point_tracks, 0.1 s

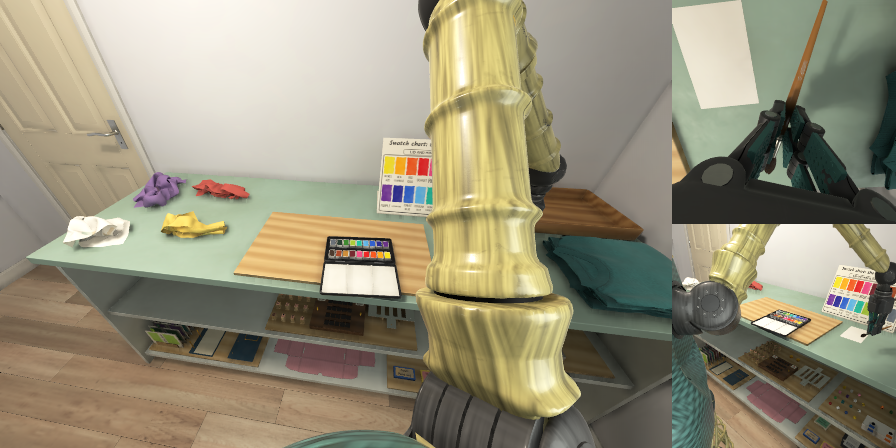R 515 45 757, 2 78 62, 88 28 -38, 9. Base. Head -40 36. Camera 572, 0 -81 -59
0: (521.9, 205.0, 0.682)
1: (498.9, 236.3, 0.763)
2: (509.9, 239.1, 0.751)
base: (0.000, 0.000, 0.000)
head: (-0.697, 0.628)

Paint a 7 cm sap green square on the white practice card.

0: (514.7, 197.9, 0.645)
1: (494.0, 229.0, 0.732)
2: (501.8, 231.2, 0.724)
